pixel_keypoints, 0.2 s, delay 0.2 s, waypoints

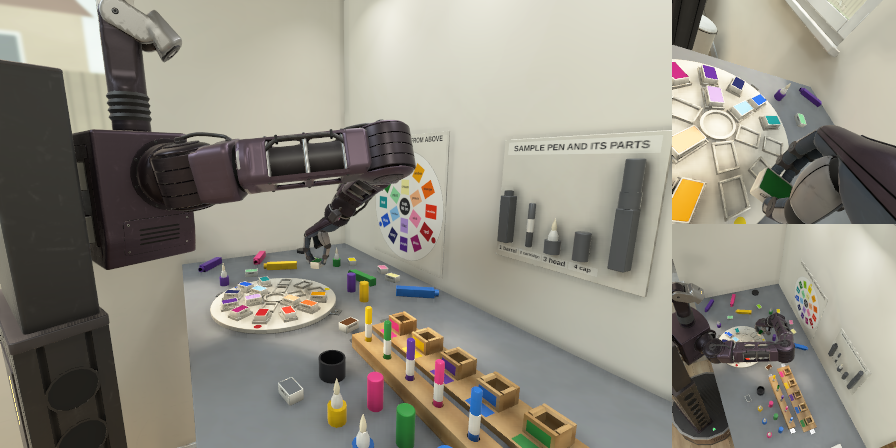R -48 91 869, 2 98 19, -88 -7 47, 19, tips 12 22 104, 21 53 106, 6 54 105, -9 35 47, -18 35 43. Base. Camera 349, -1 -98 -19

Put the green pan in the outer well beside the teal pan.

R452492546458558553449557537t502516496i498491497m500494498r500500500l501499501 B500500500
